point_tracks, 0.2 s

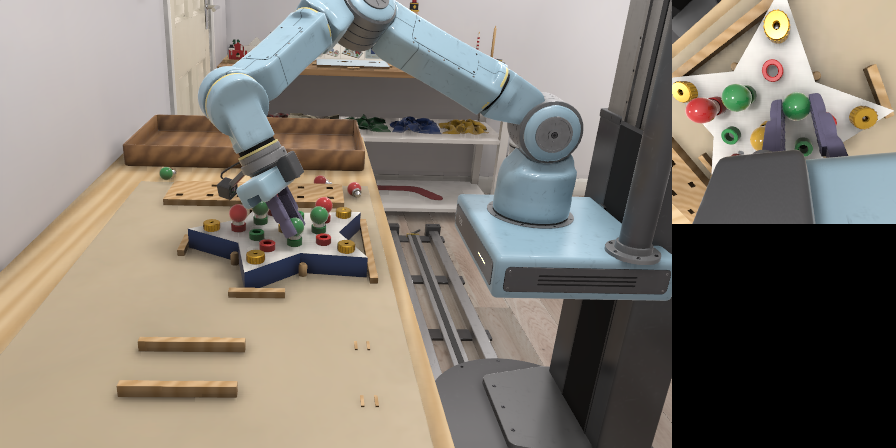R -60 -4 900, 44 88 19, -29 34 -89, 25. Base. Camera 1181, 3 -92 -38
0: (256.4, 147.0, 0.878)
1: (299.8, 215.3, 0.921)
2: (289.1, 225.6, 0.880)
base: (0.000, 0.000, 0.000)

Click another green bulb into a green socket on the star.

0: (256.6, 147.0, 0.876)
1: (301.5, 213.5, 0.927)
2: (287.2, 227.7, 0.874)
